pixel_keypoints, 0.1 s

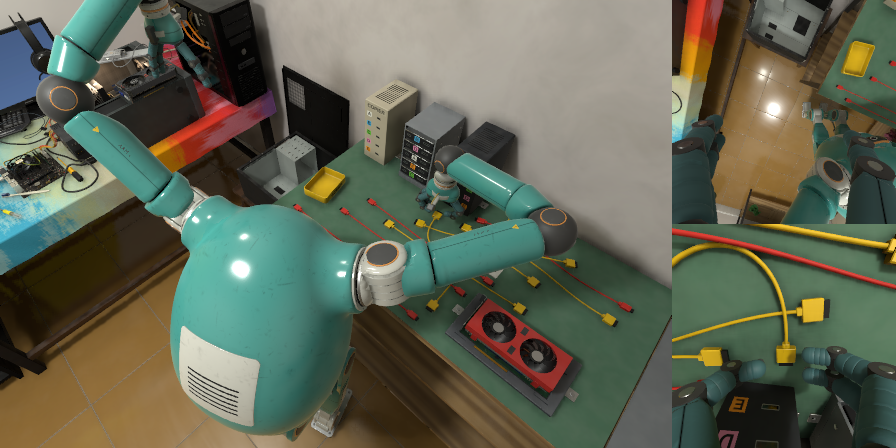R 305 -35 1145, 11 52 85, -84 -40 36, 34, tips 0 -26 129, 12 25 130, -12 25 131. L -379 -364 942, 4 62 79, 91 30 -28, 126, tips 0 75 145, 12 -74 147, -12 -74 147. Base. Camera 1722, -4 -62 -79

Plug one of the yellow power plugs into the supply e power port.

R606446510608489507591478507t500500501i500500500m500500500 L326203500
